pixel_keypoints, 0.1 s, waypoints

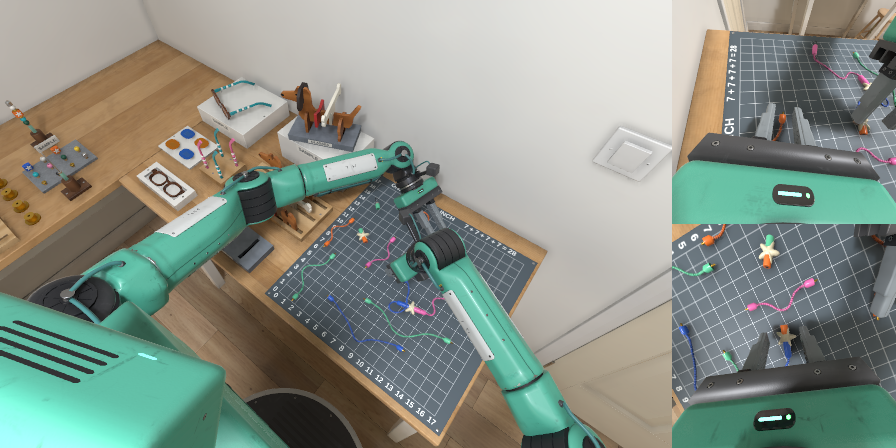R 151 100 885, -21 24 95, 81 -50 30, 45. L 256 12 941, 51 86 9, -80 51 -31, 26. Base. Camera 1637, -3 -55 -83

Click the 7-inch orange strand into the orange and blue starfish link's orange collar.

R580556522550578520570556519 L575452516591518517604506516 B500500500
